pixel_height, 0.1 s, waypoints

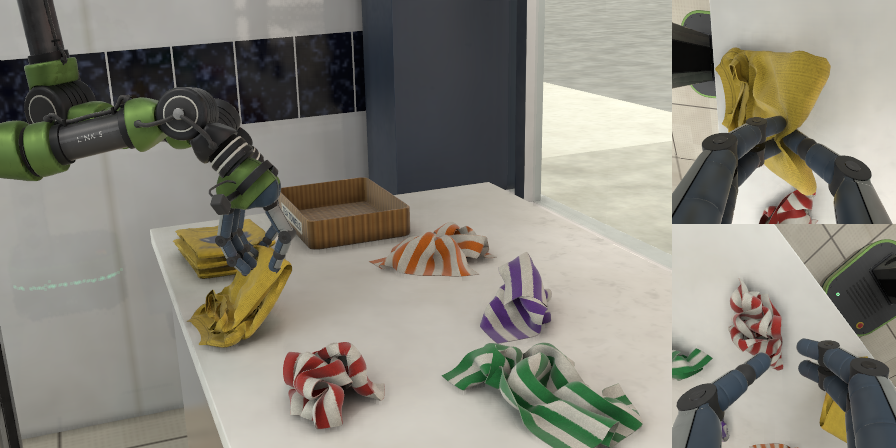R -131 422 1161, 8 100 3, -94 7 32, 25, tips 0 -21 146, 12 20 147, -12 21 147. L -170 503 1460, -6 100 -2, 95 6 31, 0, tips 0 7 145, 12 -6 147, -12 -7 147. Base. Camera 644, -2 30 95, 100 5 0

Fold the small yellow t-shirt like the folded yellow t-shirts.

R260261222501500500499t500500500i500500500m500500500 L254243148500500500500t500476486i500520490m500520490 B500500500
